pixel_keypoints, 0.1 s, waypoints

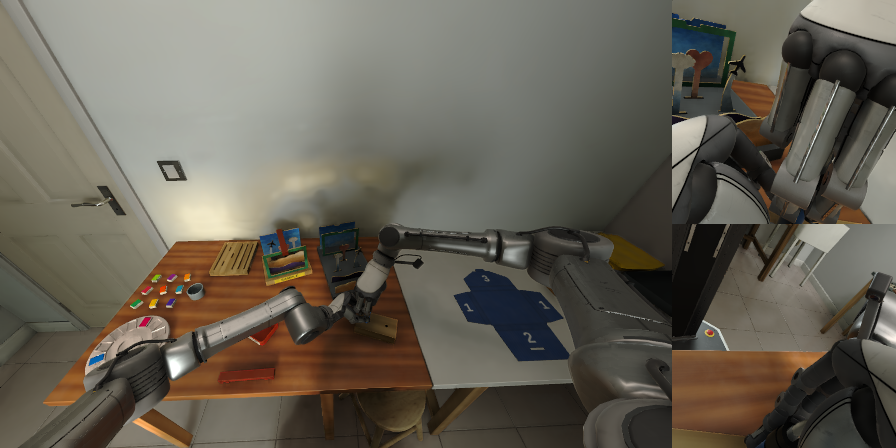R 103 253 688, -1 80 59, -69 42 -58, 25, tips 15 30 134, 25 70 135, 7 72 135, -11 45 64. L 96 289 713, 79 53 32, -6 59 -81, 3, tips 17 -38 133, 18 -65 134, 7 -48 68, -12 -47 60. Base. Camera 726, 0 -81 -59

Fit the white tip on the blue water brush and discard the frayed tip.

R536582500531613501533628497t500500500i500500500m500499501r500499507 L499610500529637505529631494t501464482i506537479m500500500r500500500 B500500500
